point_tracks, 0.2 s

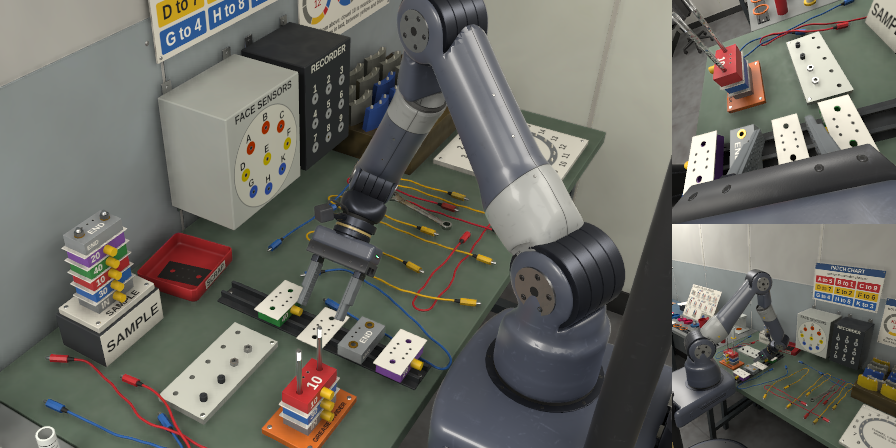R -22 133 1299, -38 92 -7, -85 -32 41, 61. Base. Camera 943, 1 -81 -59
0: (349.5, 236.7, 1.307)
1: (342.8, 313.6, 1.282)
2: (300.9, 295.7, 1.315)
base: (0.000, 0.000, 0.000)

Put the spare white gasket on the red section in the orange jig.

0: (349.8, 238.3, 1.309)
1: (343.4, 315.2, 1.284)
2: (301.6, 297.4, 1.317)
